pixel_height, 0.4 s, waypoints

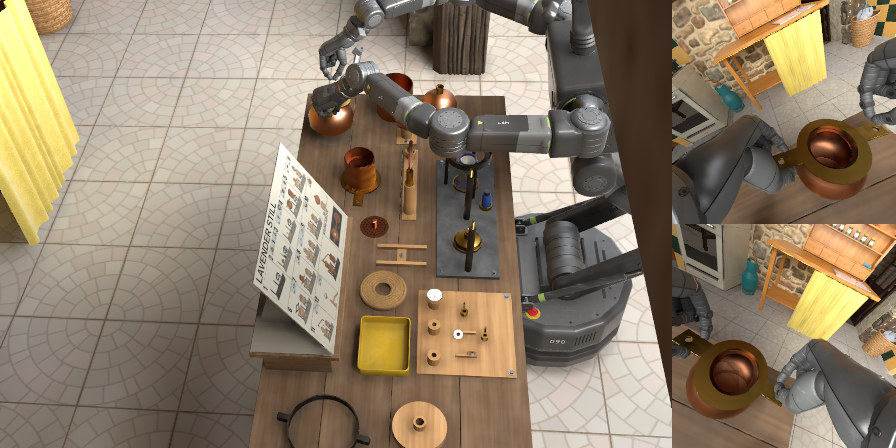R -95 1504 1907, -6 96 -26, -100 -4 9, 0, tips 16 38 121, 17 51 122, 6 45 62, -10 43 56, -22 42 51. L -107 1506 1755, -1 97 26, 100 4 -8, 13, tips 15 -27 124, 16 -64 125, 6 -45 62, -10 -42 56, -22 -42 51. Base. Camera 1636, -4 75 66, 100 5 0

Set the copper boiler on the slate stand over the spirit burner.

R332068182500497500508t499491503i498512504m500498510r500498510l501498509 L328102183500497500487t501483495i502518494m500501501r500500500l500500500 B500500500
